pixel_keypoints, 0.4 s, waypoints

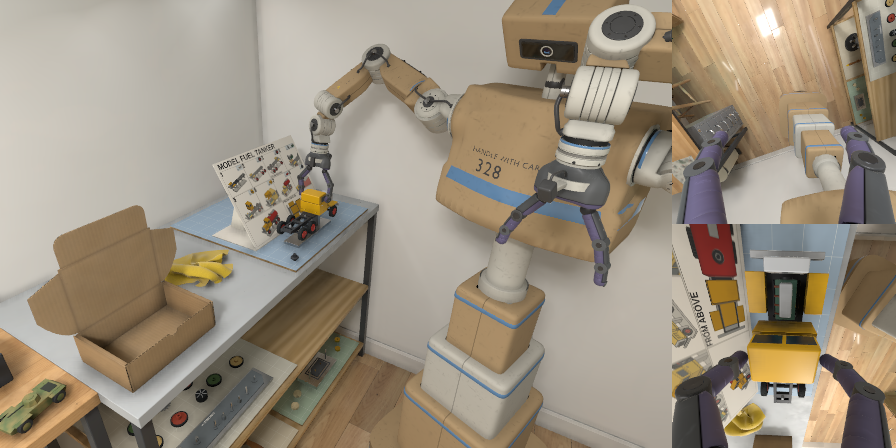R -76 -100 1377, -13 94 32, 87 26 -41, 84, tips 0 -50 146, 0 50 147. L 324 47 610, -3 89 46, -66 -36 66, 126, tips 0 75 146, 0 -74 147. Base. Camera 690, 3 -89 -46

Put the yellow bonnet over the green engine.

R482383483464430486492441482t500500500i500501500 L733435500
